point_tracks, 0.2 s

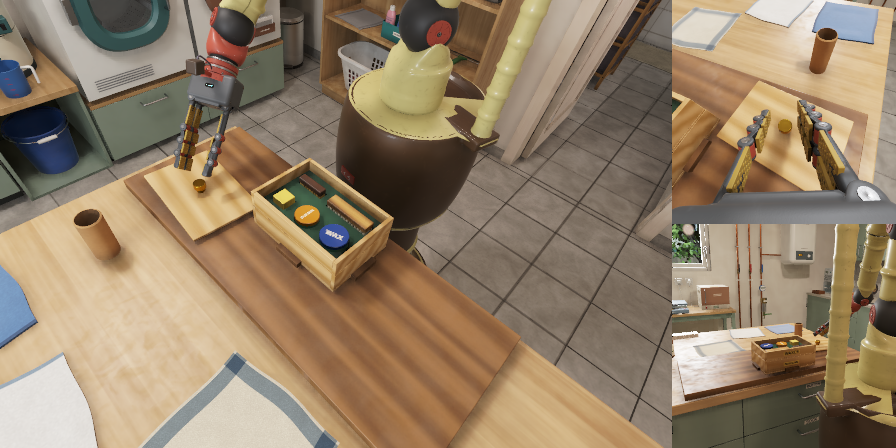R -280 -123 765, -28 96 7, -94 -29 16, 41. Camera 1505, 8 -65 -76
0: (211.2, 103.7, 0.758)
1: (209.2, 166.1, 0.761)
2: (182.3, 158.1, 0.770)

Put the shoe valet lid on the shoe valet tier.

0: (213.1, 112.4, 0.774)
1: (211.1, 173.4, 0.777)
2: (184.8, 165.5, 0.787)
